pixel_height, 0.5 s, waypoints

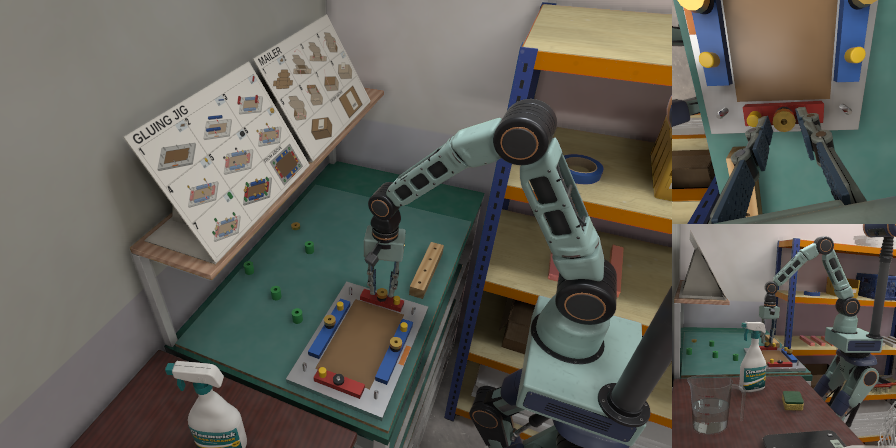R 98 923 907, 0 100 1, -98 0 20, 35. Base. Camera 1010, -2 62 79, 100 3 0

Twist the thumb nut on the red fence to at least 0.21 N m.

R381286086500368499500 B500500500
